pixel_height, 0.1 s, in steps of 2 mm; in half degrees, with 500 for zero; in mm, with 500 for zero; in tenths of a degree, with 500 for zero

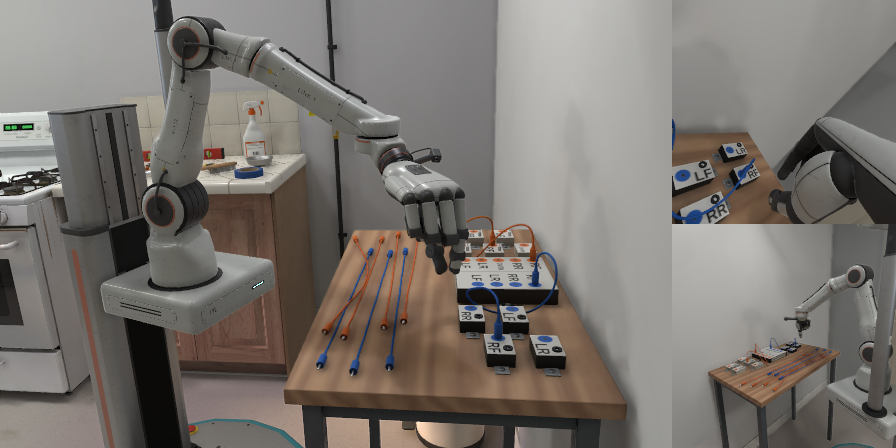R 171 343 913, 10 95 -31, 39 -33 -86, 6, tips 21 47 176, 22 86 178, 9 62 105, -14 57 94, -30 55 84. Base. Camera 1347, -2 28 96, 100 6 0

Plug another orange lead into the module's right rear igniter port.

R437257503492490512501t500500500i501501500m500500500r500500500l500500500 B500500500
